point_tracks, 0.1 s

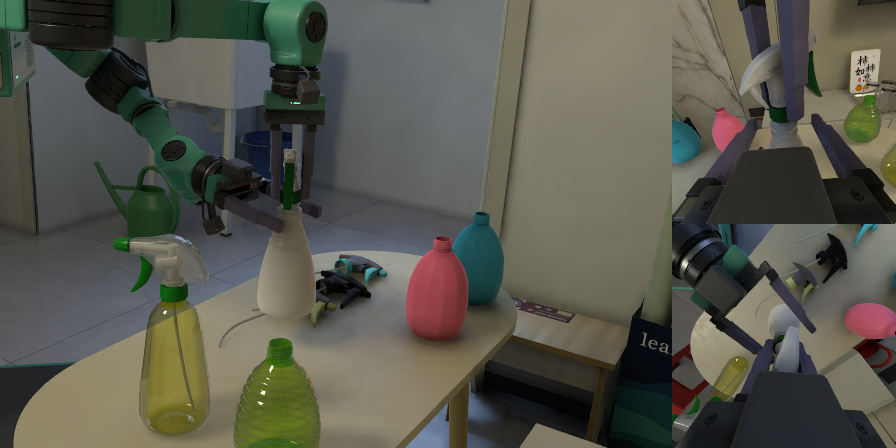R -65 -48 1076, -6 95 31, 98 0 18, 30. L -59 -10 1084, 81 38 -45, -56 23 -80, 80. Camera 533, 6 -95 -31
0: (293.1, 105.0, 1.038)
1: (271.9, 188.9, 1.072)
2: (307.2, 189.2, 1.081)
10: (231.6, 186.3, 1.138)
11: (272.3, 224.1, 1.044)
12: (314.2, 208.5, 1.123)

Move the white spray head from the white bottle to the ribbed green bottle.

0: (293.2, 104.8, 1.038)
1: (282.2, 188.8, 1.074)
2: (297.2, 188.9, 1.078)
10: (228.5, 184.5, 1.141)
11: (268.7, 222.1, 1.046)
12: (310.8, 206.7, 1.126)
